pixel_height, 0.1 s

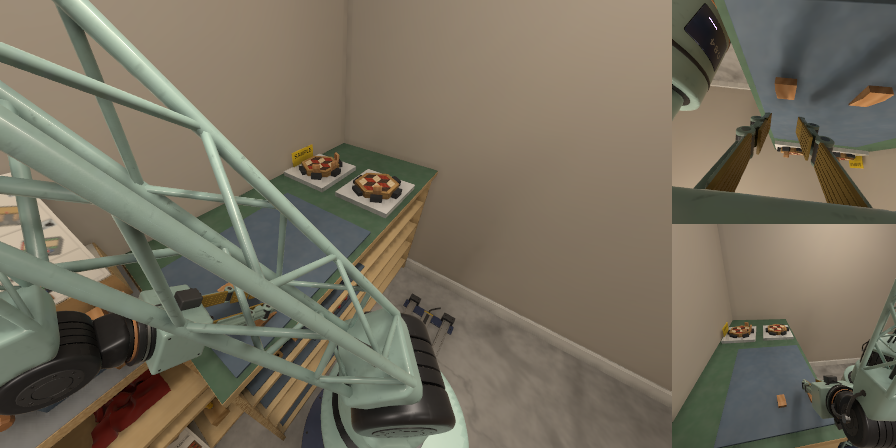R -189 523 306, 53 60 60, -75 0 66, 51. Base. Head -52 41. Camera 601, 0 66 75, 100 0 0

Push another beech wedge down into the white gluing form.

R261298078500500500500 B500502500 E500500
